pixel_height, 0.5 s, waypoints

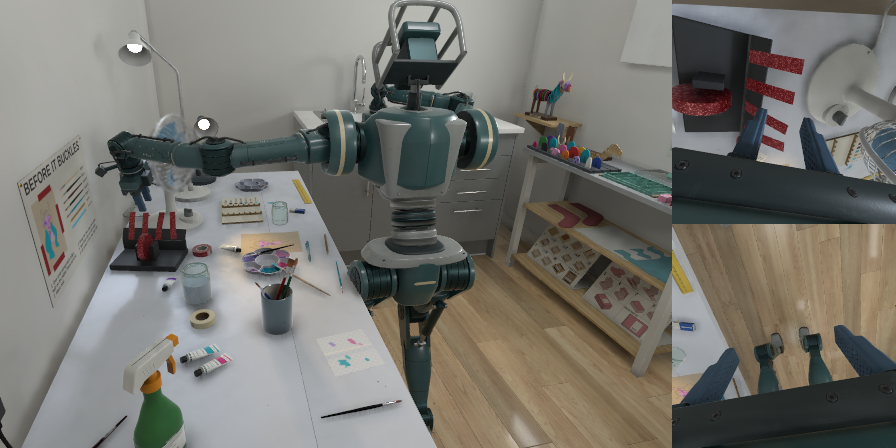R 169 419 1676, 0 100 0, 97 0 23, 110. L -573 516 1243, 1 95 33, 0 -33 95, 39. Base. Camera 685, 1 42 91, 100 -3 0

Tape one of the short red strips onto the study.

R374144266 L139202168499491503500 B500500500
